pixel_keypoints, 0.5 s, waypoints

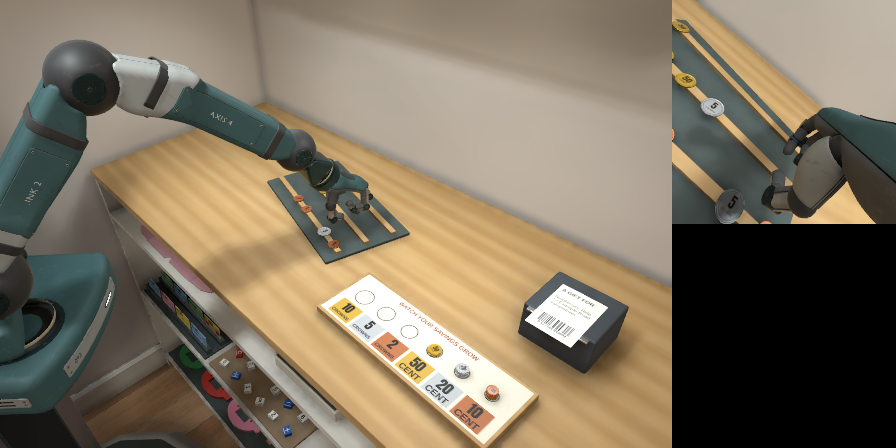R 30 -12 1100, 6 80 60, 86 -34 37, 14, tips 18 26 106, 18 67 108, 6 43 74. Camera 694, -6 -80 -60

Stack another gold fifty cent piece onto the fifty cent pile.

R487380600484454592498444597t500500500i500500500m500500500
